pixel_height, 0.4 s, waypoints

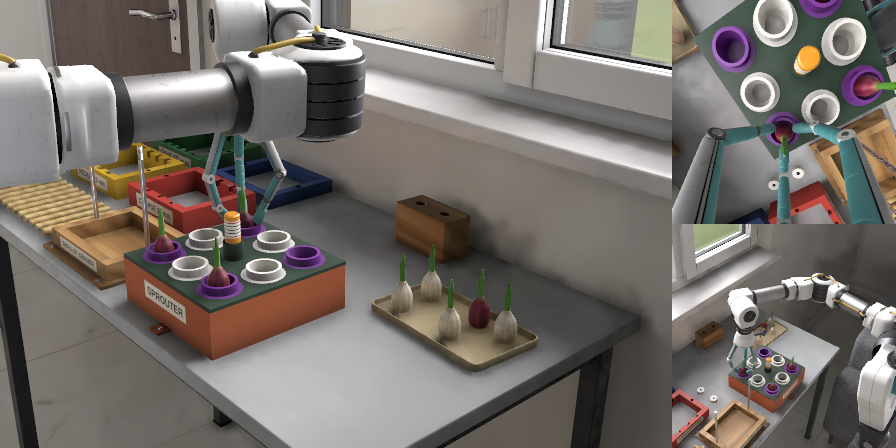R -140 504 1261, 0 100 0, -94 0 34, 31, tips 0 -21 200, 18 11 200, -20 11 200. Base. Camera 605, 0 38 92, 100 0 0

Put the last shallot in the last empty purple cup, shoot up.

R243205115500500500508t500496500i504502500m497502500 B500500500
